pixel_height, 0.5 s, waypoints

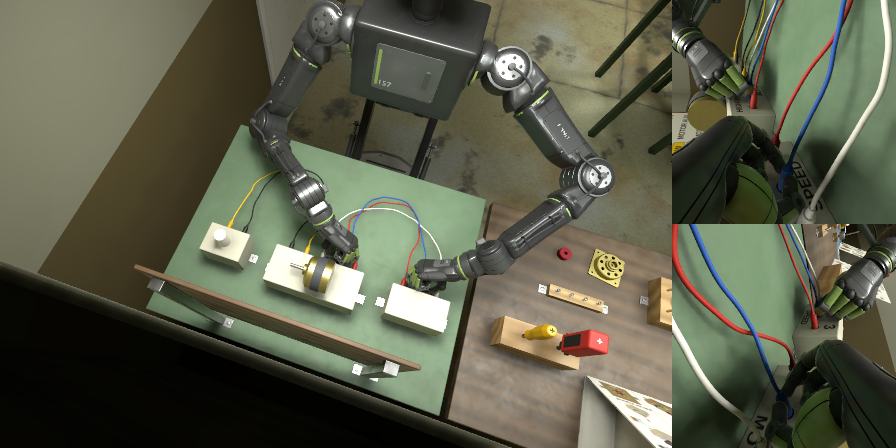R 32 1021 288, -14 78 -61, 97 -1 -23, 1, tips 21 35 107, 19 56 108, 7 45 63, -10 43 56, -22 42 51. L 238 1019 213, -30 77 -56, 88 0 -47, 0, tips 24 -36 107, 18 -56 108, 7 -45 63, -10 -43 56, -22 -41 51. Base. Camera 1057, 2 93 37, 100 -2 0

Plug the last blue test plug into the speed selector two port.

R338261045500501500512t499488500i498512500m500500502r500500501l501499501 L417289048499499500512t498512500i498488500m500500502r500500501l500500501 B501500500
